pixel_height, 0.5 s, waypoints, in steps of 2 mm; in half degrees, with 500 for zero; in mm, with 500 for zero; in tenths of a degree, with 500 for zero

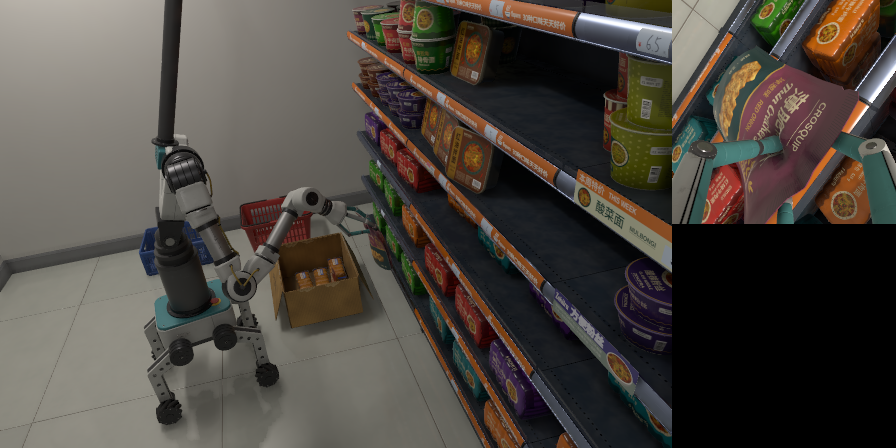R 23 935 1533, 72 65 26, 61 -76 21, 14, tips 0 -5 199, 15 10 200, -14 10 200. Base. Camera 1614, -6 51 86, 99 12 0

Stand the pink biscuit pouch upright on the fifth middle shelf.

R371228340500500500486t500504499i499498499m501498499 B484384544
